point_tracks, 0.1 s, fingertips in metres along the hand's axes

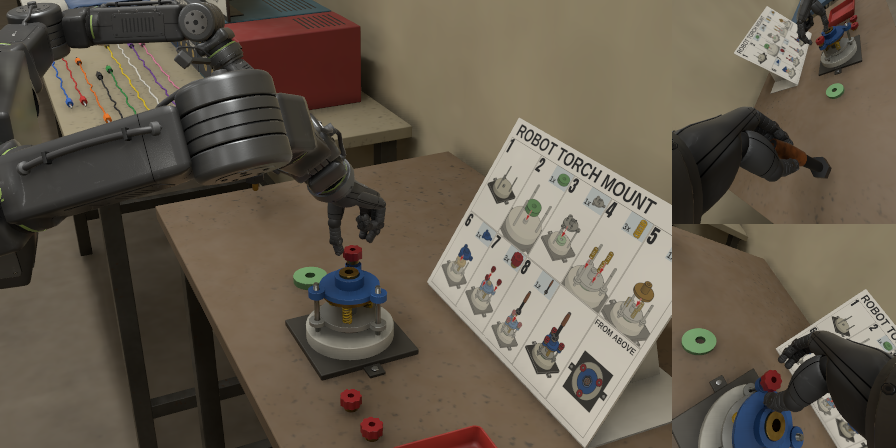R 25 24 1210, 2 89 46, 71 -33 62, 43, tips 13 11 105, 20 67 105, 6 67 105, -8 34 55, -18 33 49. L -149 -175 1493, 2 89 46, -90 -18 39, 15, tips 12 -24 105, 18 -53 106, 4 -51 105, -10 -45 102, -23 -46 92. Base. Camera 715, -2 -89 -46
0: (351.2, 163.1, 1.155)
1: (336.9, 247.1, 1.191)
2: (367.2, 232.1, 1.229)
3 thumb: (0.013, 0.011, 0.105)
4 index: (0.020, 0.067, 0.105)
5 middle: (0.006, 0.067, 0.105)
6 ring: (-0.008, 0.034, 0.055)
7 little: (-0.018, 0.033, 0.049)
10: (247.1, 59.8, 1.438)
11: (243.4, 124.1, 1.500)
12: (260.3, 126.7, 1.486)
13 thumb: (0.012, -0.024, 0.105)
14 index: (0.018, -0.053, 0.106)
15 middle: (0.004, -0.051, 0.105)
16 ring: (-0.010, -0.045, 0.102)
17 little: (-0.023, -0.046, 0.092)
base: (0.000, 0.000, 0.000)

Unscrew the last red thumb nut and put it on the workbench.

0: (351.3, 163.8, 1.155)
1: (336.8, 245.3, 1.197)
2: (367.5, 235.1, 1.223)
3 thumb: (0.013, 0.021, 0.103)
4 index: (0.020, 0.063, 0.105)
5 middle: (0.006, 0.063, 0.104)
7 little: (-0.017, 0.033, 0.049)
10: (246.9, 59.3, 1.437)
11: (246.7, 124.2, 1.496)
12: (256.4, 125.7, 1.488)
13 thumb: (0.014, -0.038, 0.101)
14 index: (0.017, -0.039, 0.101)
15 middle: (0.004, -0.049, 0.105)
